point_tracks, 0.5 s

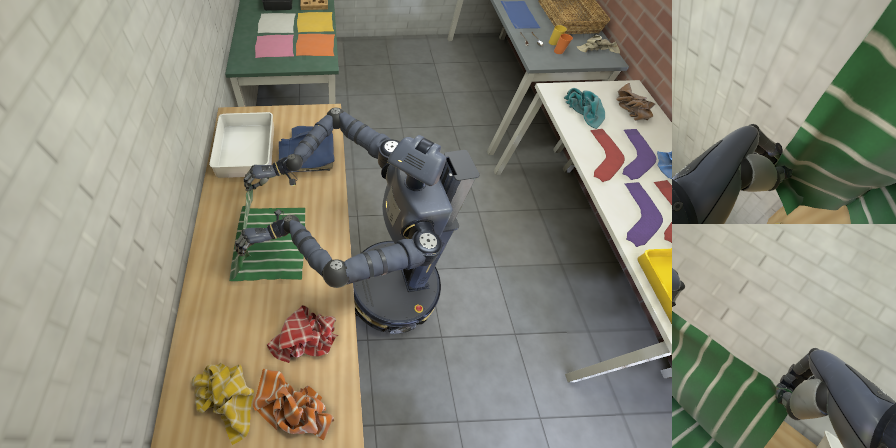R -370 -153 1550, -63 60 49, -72 -20 -67, 0, tips 16 47 122, 18 56 126, 4 51 125, -13 48 121, -28 49 109. L -373 100 1416, -59 73 33, 74 33 59, 0, tips 13 -45 124, 24 -51 126, 3 -52 126, -13 -47 122, -28 -49 109. Base. Camera 1423, -1 -53 -85
0: (263.6, 168.5, 1.490)
1: (250.9, 188.0, 1.556)
2: (246.8, 186.8, 1.543)
3: (0.016, 0.047, 0.122)
4: (0.018, 0.056, 0.126)
5: (0.004, 0.051, 0.125)
6: (-0.013, 0.048, 0.121)
7: (-0.028, 0.049, 0.109)
10: (255.9, 226.0, 1.376)
11: (242.3, 249.1, 1.422)
12: (237.8, 247.6, 1.410)
13: (0.013, -0.045, 0.124)
14: (0.024, -0.051, 0.126)
15: (0.003, -0.052, 0.126)
16: (-0.013, -0.047, 0.122)
17: (-0.028, -0.049, 0.109)
base: (0.000, 0.000, 0.000)

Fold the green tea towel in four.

0: (278.8, 176.7, 1.528)
1: (265.8, 195.5, 1.594)
2: (261.9, 194.3, 1.581)
3: (0.018, 0.067, 0.111)
4: (0.020, 0.039, 0.119)
5: (0.005, 0.044, 0.121)
10: (270.1, 232.5, 1.407)
11: (256.5, 255.0, 1.453)
12: (252.1, 253.6, 1.441)
13: (0.019, -0.073, 0.110)
14: (0.019, -0.034, 0.118)
15: (0.005, -0.041, 0.121)
16: (-0.013, -0.048, 0.122)
17: (-0.028, -0.050, 0.109)
